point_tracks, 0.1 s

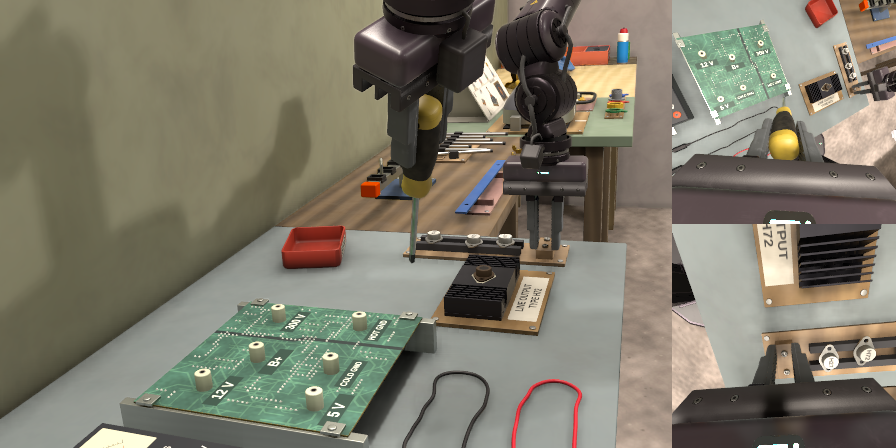R 303 23 1066, 8 95 30, -93 -4 38, 19. L 70 -72 621, 4 67 74, 69 -55 47, 30. Base. Camera 397, -8 -95 -30
0: (544.4, 158.3, 1.030)
1: (557.9, 239.8, 1.059)
2: (530.3, 238.5, 1.073)
10: (425.9, 11.8, 0.532)
11: (436.9, 123.3, 0.632)
12: (398.8, 152.9, 0.609)
base: (0.000, 0.000, 0.000)

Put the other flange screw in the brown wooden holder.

0: (544.8, 148.8, 1.026)
1: (558.4, 230.9, 1.055)
2: (530.6, 229.8, 1.069)
10: (426.1, 11.5, 0.532)
11: (426.0, 131.5, 0.625)
12: (410.6, 143.5, 0.616)
